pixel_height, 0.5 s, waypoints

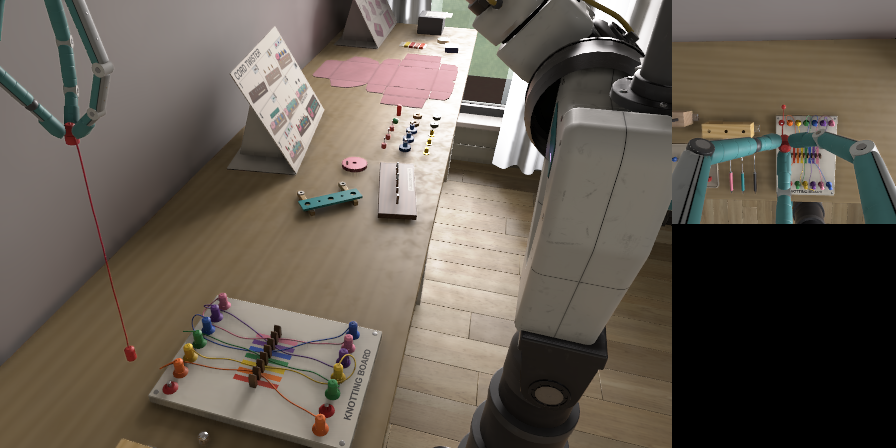R -283 232 493, -10 99 -2, 72 8 69, 8, tips 0 -9 199, 9 6 199, -10 6 199. Base. Camera 645, 0 59 81, 100 -1 0

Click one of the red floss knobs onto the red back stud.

R038185352500500502499t500516494i480488491m519488491 B500500500
